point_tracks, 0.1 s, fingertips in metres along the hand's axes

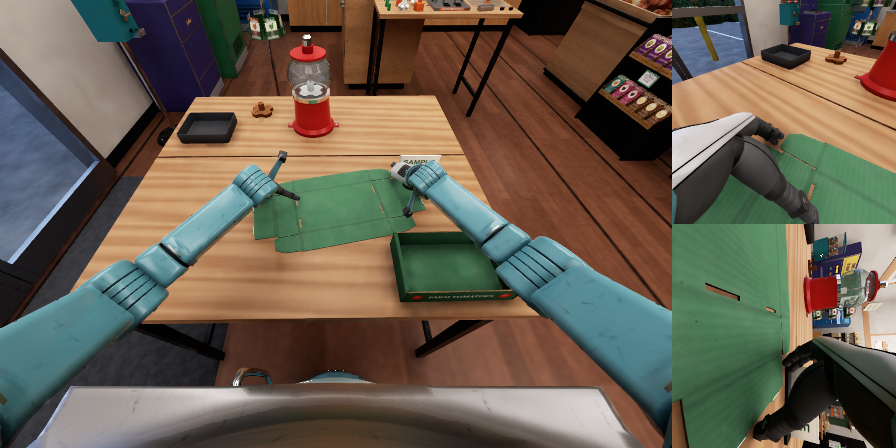R 229 -130 777, 47 14 87, -61 -67 44, 87, tips 14 -4 124, 21 98 125, 4 98 125. L -164 -88 722, 44 13 89, 86 23 -46, 96, tips 15 12 123, 21 -106 124, 5 -106 125. Base. Head 0 54. Camera 1424, 0 -59 -81
0: (398.0, 169.4, 0.672)
1: (420.3, 192.3, 0.753)
2: (395.3, 172.2, 0.800)
3 thumb: (0.014, -0.004, 0.124)
4 index: (0.021, 0.098, 0.125)
5 middle: (0.004, 0.098, 0.125)
10: (248.3, 181.4, 0.615)
11: (294.6, 196.5, 0.695)
12: (264.7, 189.8, 0.748)
13 thumb: (0.015, 0.012, 0.123)
14 index: (0.021, -0.106, 0.124)
15 middle: (0.005, -0.106, 0.125)
base: (0.000, 0.000, 0.000)
head: (0.000, 0.940)

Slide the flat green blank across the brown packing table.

0: (398.3, 169.6, 0.674)
1: (420.5, 192.6, 0.755)
2: (395.6, 172.5, 0.802)
3 thumb: (0.015, -0.004, 0.124)
5 middle: (0.004, 0.099, 0.125)
10: (248.8, 182.0, 0.617)
11: (294.9, 197.1, 0.697)
12: (265.2, 190.5, 0.750)
15 middle: (0.004, -0.106, 0.125)
